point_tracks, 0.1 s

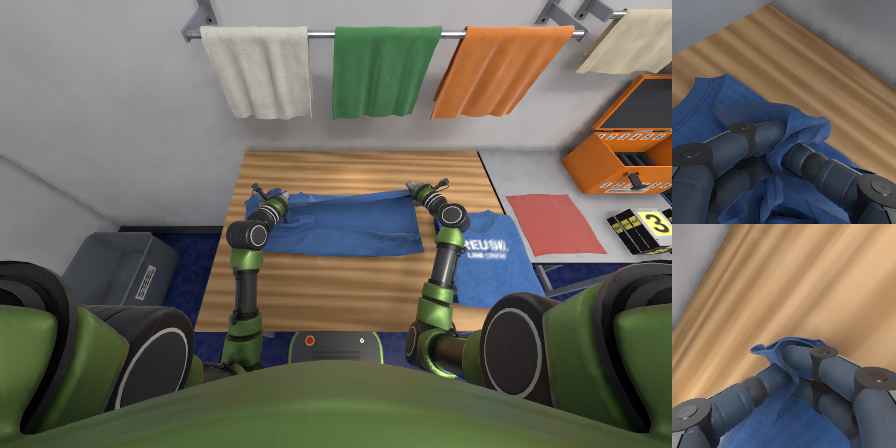R 288 -120 839, 0 -25 97, 67 72 19, 0, tips 0 -4 141, 12 7 144, -12 7 144. L -206 -87 752, -23 -35 91, 86 -51 2, 0, tips 0 4 140, 12 -8 144, -12 -6 144. Base. Head 0 60. Camera 1558, 0 -50 -87
0: (424.4, 195.0, 0.722)
1: (410.4, 188.8, 0.837)
2: (413.6, 192.8, 0.840)
3: (0.000, -0.004, 0.141)
4: (0.012, 0.007, 0.144)
5: (-0.012, 0.007, 0.144)
10: (272.9, 207.4, 0.643)
11: (276.3, 195.7, 0.753)
12: (271.1, 198.7, 0.752)
13: (0.000, 0.004, 0.140)
14: (0.012, -0.008, 0.144)
15: (-0.012, -0.006, 0.144)
base: (0.000, 0.000, 0.000)
head: (-0.002, 1.049)

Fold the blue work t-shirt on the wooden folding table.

0: (423.9, 200.0, 0.727)
1: (410.1, 191.5, 0.839)
2: (413.4, 195.3, 0.844)
3: (0.000, 0.018, 0.126)
4: (0.012, -0.013, 0.134)
5: (-0.012, -0.013, 0.134)
10: (273.6, 216.8, 0.654)
11: (277.1, 202.5, 0.761)
12: (272.0, 205.4, 0.761)
13: (0.000, -0.017, 0.127)
14: (0.012, 0.012, 0.134)
15: (-0.012, 0.012, 0.134)
